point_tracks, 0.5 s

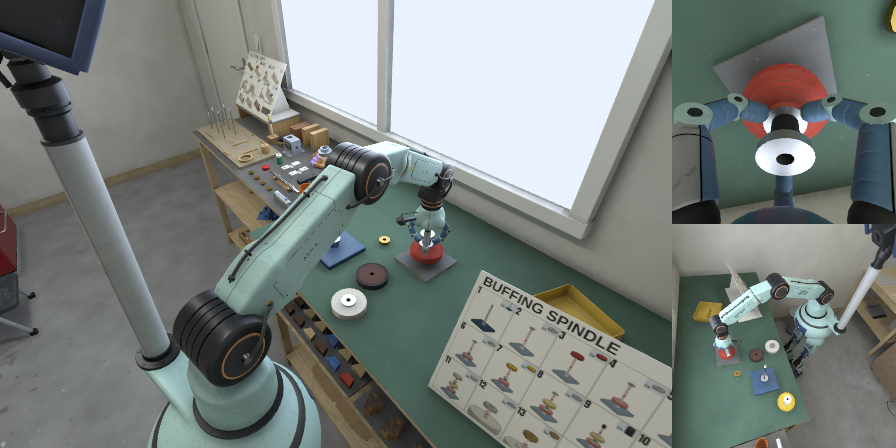R 277 66 1129, 5 79 61, 28 -59 75, 35, tips 0 -25 132, 23 13 132, -23 13 131. Base. Camera 824, -6 -79 -61
0: (429.1, 212.8, 1.056)
1: (424.3, 250.3, 1.108)
2: (426.0, 238.8, 1.150)
3: (0.000, -0.025, 0.132)
4: (0.023, 0.013, 0.132)
5: (-0.023, 0.013, 0.131)
base: (0.000, 0.000, 0.000)

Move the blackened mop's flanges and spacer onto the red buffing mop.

0: (429.2, 213.6, 1.059)
1: (424.9, 249.4, 1.117)
2: (426.1, 240.9, 1.148)
3: (0.000, -0.020, 0.130)
4: (0.016, 0.009, 0.128)
5: (-0.017, 0.009, 0.128)
